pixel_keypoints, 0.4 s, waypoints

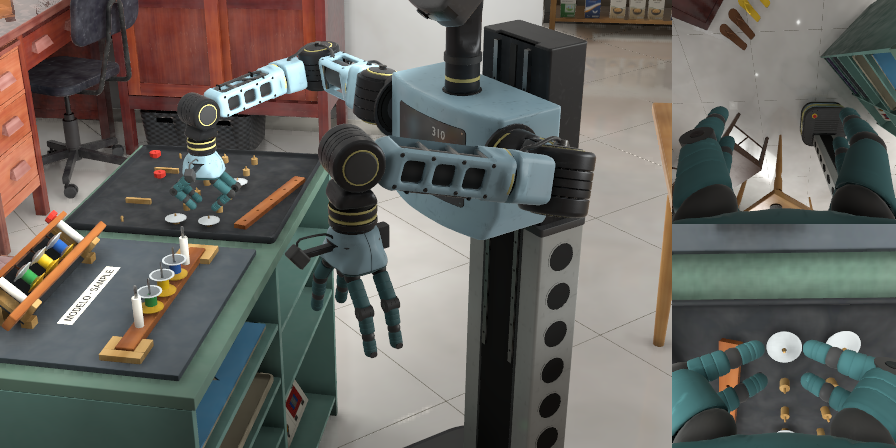R -273 -30 2171, 3 90 43, -98 -7 20, 33, tips 19 -24 109, 19 24 109, -19 24 109, -19 -24 109. L 24 121 1300, 3 90 43, -51 -36 78, 112, tips 19 66 131, 19 -66 131, -19 -66 131, -19 66 131. Base. Camera 947, -2 -90 -43

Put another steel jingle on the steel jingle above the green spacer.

R369421509386500509361498509t500500500i500500500 L516515500
